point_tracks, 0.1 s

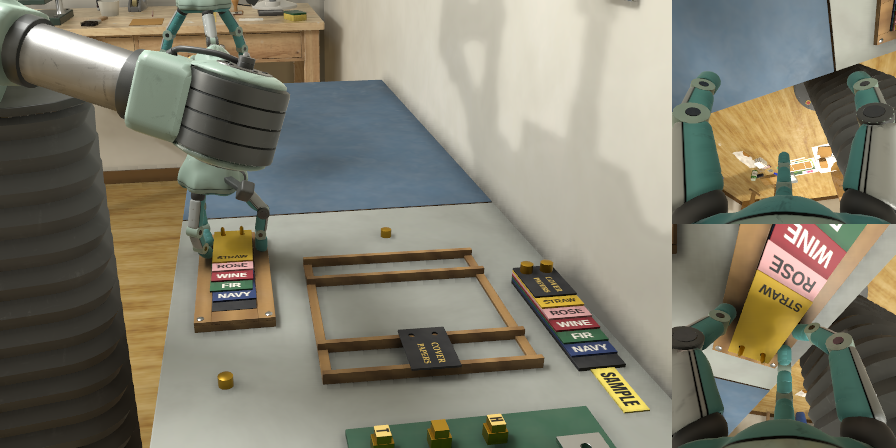R -175 27 1031, -5 90 43, -99 0 -12, 53, tips 0 -66 147, 16 10 147, -16 10 147. L -221 -276 1232, 0 91 40, 31 38 -87, 142, tips 0 82 147, 71 -41 147, -71 -41 147. Base. Camera 1295, -1 -91 -40
0: (211.9, 164.4, 0.980)
1: (239.4, 241.8, 1.036)
2: (188.0, 242.2, 1.027)
3: (0.000, -0.066, 0.147)
4: (0.016, 0.010, 0.147)
5: (-0.016, 0.010, 0.147)
10: (201.6, -9.5, 1.184)
11: (215.0, 72.5, 1.162)
12: (200.2, 54.8, 1.303)
13: (0.000, 0.082, 0.147)
14: (0.071, -0.041, 0.147)
15: (-0.071, -0.041, 0.147)
base: (0.000, 0.000, 0.000)

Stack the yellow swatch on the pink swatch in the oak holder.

0: (212.0, 164.3, 0.980)
1: (240.2, 241.8, 1.036)
2: (187.4, 242.1, 1.027)
3: (0.000, -0.070, 0.147)
4: (0.016, 0.011, 0.147)
